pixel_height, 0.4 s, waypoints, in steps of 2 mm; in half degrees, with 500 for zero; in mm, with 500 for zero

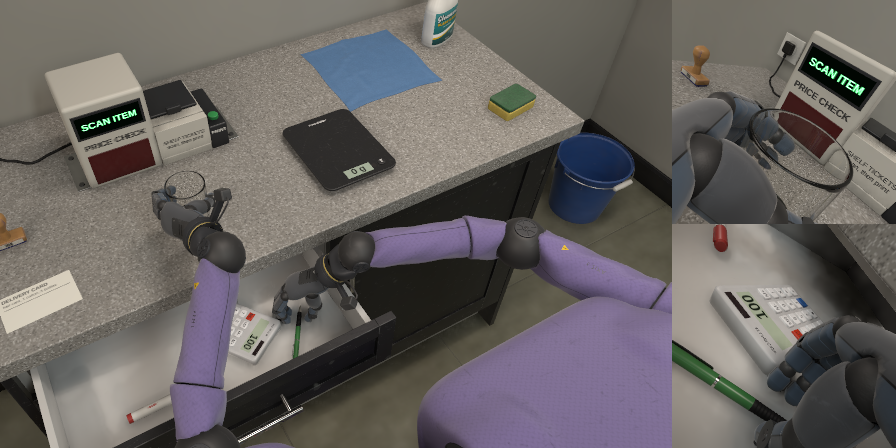R -64 1009 662, -7 99 -9, -100 -7 7, 25, tips 17 20 105, 26 60 107, 7 60 107. L -252 778 757, 6 40 91, 100 0 -7, 55, tips 17 -3 106, 26 -74 107, 7 -74 107. Camera 1790, 1 75 67, 100 -1 0

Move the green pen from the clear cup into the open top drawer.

R297306403500499501500t500500500i500500500m500500500 L190204496499501499485t499475499i500523495m500513498
